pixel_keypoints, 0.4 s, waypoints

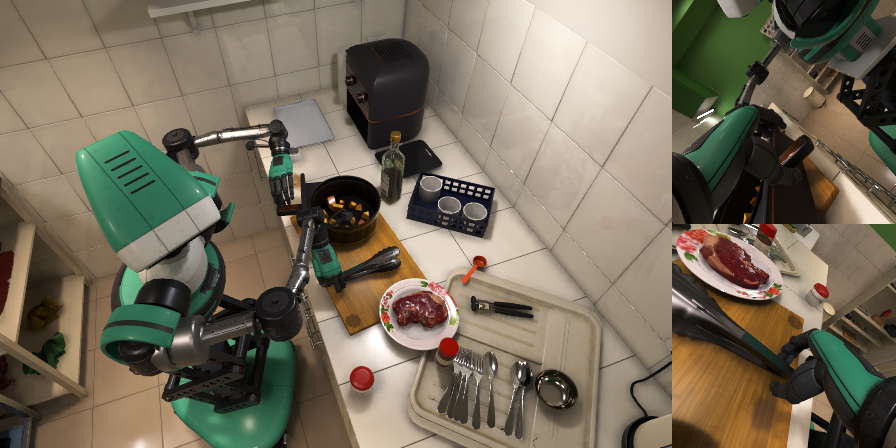R 2 169 1271, 14 60 79, 32 73 -61, 36, tips 15 21 125, 23 72 125, 7 72 125, -10 40 66, -21 39 60. L -170 -83 1350, 21 89 40, 10 -43 90, 70, tips 15 -4 125, 21 -89 126, 4 -89 125, -13 -90 122, -27 -91 109. Base. Camera 1123, -4 -63 -77

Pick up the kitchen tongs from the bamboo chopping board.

R494549495497571494503590499t500505499i500496500m500496501r501500500l500500499 L436407499449452503444469497t500500500i500500500m500500500r500500500l500499499 B500500500
